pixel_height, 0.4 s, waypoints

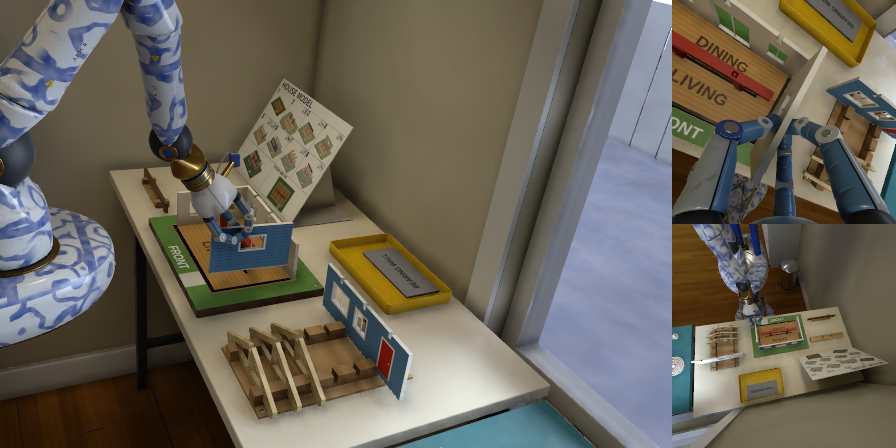R -111 630 1147, 49 82 29, 51 0 -86, 3, tips 0 -13 145, 3 5 145, -8 5 143. Base. Camera 764, 6 46 89, 99 -13 0

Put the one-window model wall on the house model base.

R240246103501499499508t500519489i480485482m519488486 B500500500
